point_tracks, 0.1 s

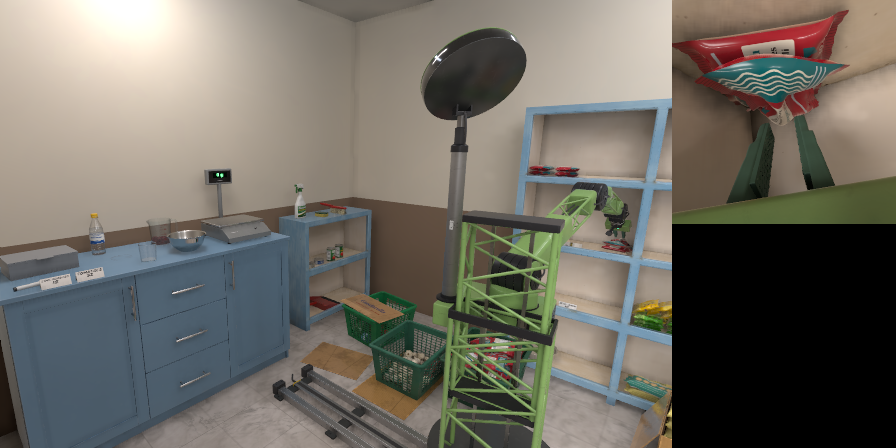R 1636 72 2133, 55 60 58, -63 -16 76, 26. Base. Camera 561, 1 -98 -20
0: (617.0, 223.0, 2.063)
1: (624.0, 236.2, 2.115)
2: (614.3, 234.8, 2.150)
base: (0.000, 0.000, 0.000)

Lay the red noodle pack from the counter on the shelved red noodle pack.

0: (617.2, 220.1, 2.057)
1: (624.3, 233.4, 2.110)
2: (614.5, 232.0, 2.145)
